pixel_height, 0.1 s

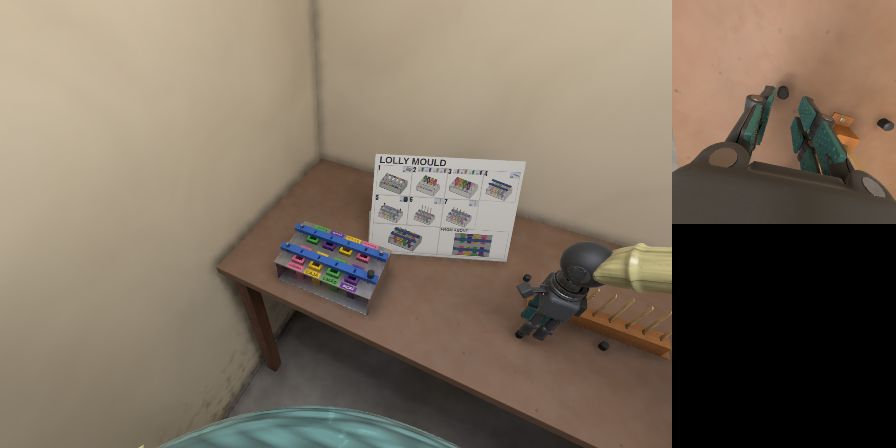R 475 714 379, 0 100 1, 45 0 90, 33. Base. Camera 779, 0 71 71, 100 0 0

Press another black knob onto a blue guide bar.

R533322065 B500500500
